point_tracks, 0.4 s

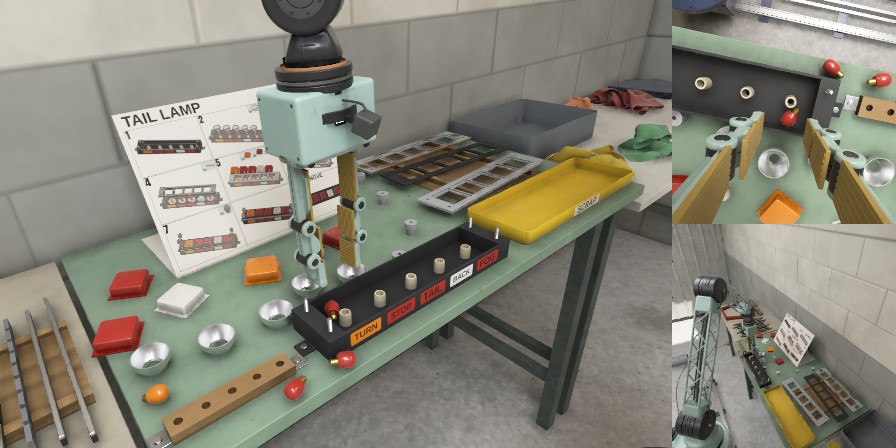R -4 48 647, 8 88 47, -75 37 -56, 51. Base. Camera 444, -5 -88 -46
0: (323.9, 178.3, 0.591)
1: (350.4, 247.3, 0.666)
2: (312.6, 267.8, 0.627)
base: (0.000, 0.000, 0.000)

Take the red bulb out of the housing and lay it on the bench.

0: (328.4, 194.8, 0.601)
1: (352.4, 261.9, 0.676)
2: (313.3, 280.8, 0.639)
